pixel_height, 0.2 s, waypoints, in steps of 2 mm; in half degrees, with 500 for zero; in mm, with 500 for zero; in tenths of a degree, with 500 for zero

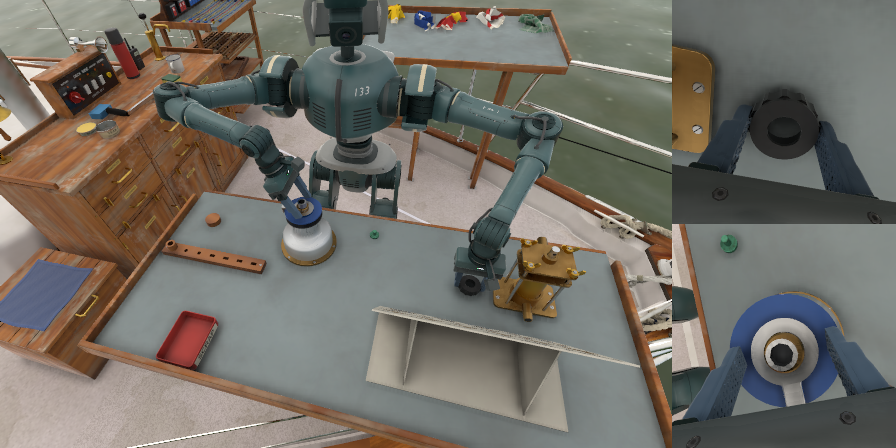R -128 659 664, 40 91 -11, -26 0 -97, 69. L 314 807 490, 1 100 0, -96 1 26, 55. Base. Camera 1724, -4 75 66, 100 5 0

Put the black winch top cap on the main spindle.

R289195542500500500500 L463274473500500500492 B500500500
